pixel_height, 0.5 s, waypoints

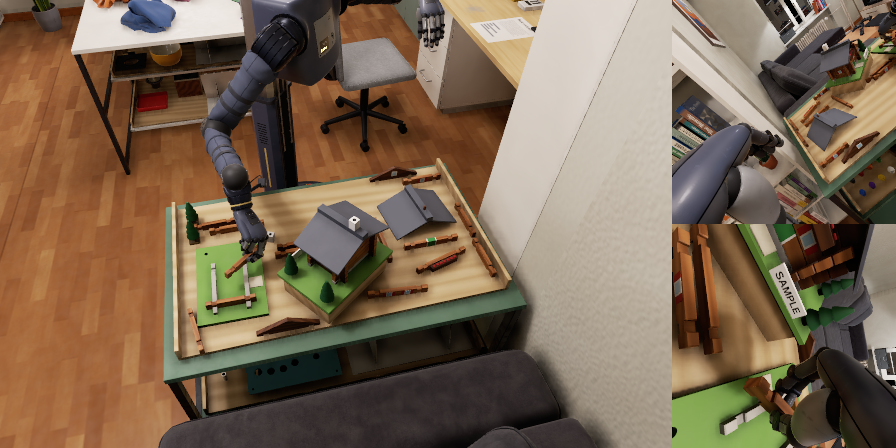R -249 1051 837, -33 90 -30, 77 7 -63, 7, tips 15 35 124, 24 57 126, 6 58 124, -10 41 57, -21 40 51. L 287 765 1513, 2 97 -26, -8 26 96, 96, tips 15 12 123, 21 -106 124, 4 -106 125, -13 -107 122, -28 -104 102. Base. Camera 1144, 0 74 67, 100 1 0

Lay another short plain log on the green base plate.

R237257077492565491493t502515495i498492497m500493497r500501499l500500500 L423038380500499500500 B500500499
